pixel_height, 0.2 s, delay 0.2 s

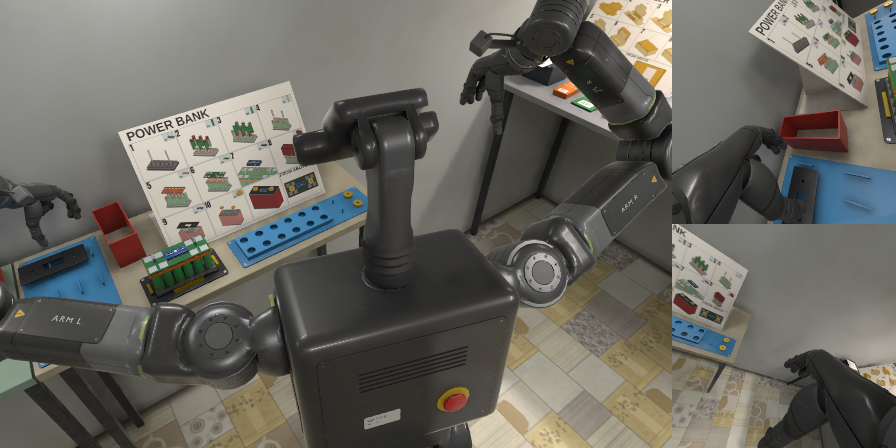R 264 421 765, 0 100 0, -27 0 96, 96, tips 15 -12 123, 21 106 124, 4 106 125, -13 107 122, -28 104 102. L -603 641 703, 0 100 -1, -27 -1 -96, 75, tips 15 -2 124, 23 -92 125, 6 -93 125, -10 -40 66, -22 -39 60. Base. Camera 761, -1 67 74, 100 2 0

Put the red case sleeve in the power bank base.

R480111339 L091214114500553500497t500499500i500503501m500502500r500501500l500500500
